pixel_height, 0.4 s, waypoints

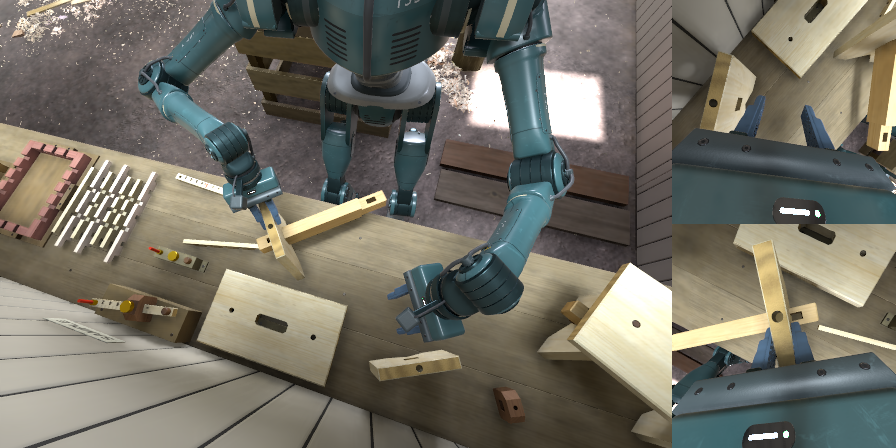R -213 649 249, 16 90 -40, -93 0 -36, 22. L 62 594 40, -45 89 -11, -22 1 98, 52. Base. Camera 826, -9 94 34, 100 9 0

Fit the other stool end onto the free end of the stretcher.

R270220175501500499479 L456364242503507494500 B500500500
